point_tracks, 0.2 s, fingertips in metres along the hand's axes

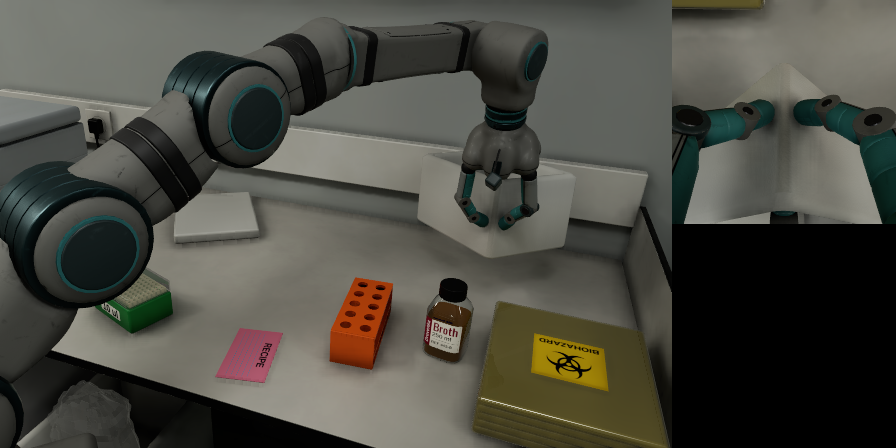R 270 -14 943, 9 77 62, -64 -43 63, 23, tips 0 -20 178, 17 10 178, -21 12 179. Camera 569, 3 -91 -42
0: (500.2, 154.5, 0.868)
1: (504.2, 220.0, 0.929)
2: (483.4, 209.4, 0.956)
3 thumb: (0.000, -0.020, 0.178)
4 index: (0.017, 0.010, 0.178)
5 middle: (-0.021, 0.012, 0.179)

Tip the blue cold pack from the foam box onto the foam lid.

0: (480.0, 132.5, 0.870)
1: (487.0, 199.8, 0.926)
2: (472.3, 195.2, 0.944)
3 thumb: (0.000, -0.001, 0.167)
4 index: (-0.009, -0.004, 0.160)
5 middle: (0.008, -0.004, 0.159)
